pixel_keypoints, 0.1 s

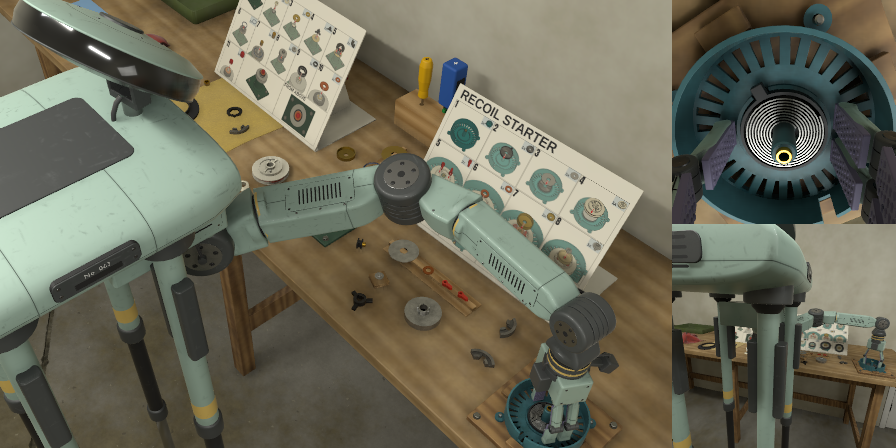R 350 313 1273, 0 70 71, 19 70 -69, 67. Base. Camera 1163, 0 -70 -71

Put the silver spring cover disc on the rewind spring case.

R727709489 B500500500
